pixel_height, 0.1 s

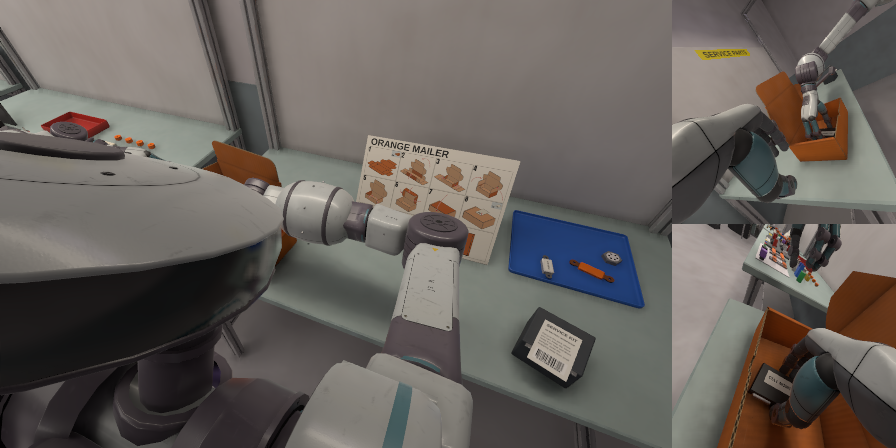R -318 749 691, 0 100 0, -69 0 72, 54, tips 21 18 153, 30 91 155, 5 92 155. L -558 607 792, 42 91 2, -91 42 -4, 44, tips 21 -25 153, 30 -90 154, 6 -90 154. Base. Camera 772, -2 71 71, 100 3 0

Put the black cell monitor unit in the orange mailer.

R241235043500500500501t500501500i500500500m500500500 L160185165500500500499t500500500 B500500500
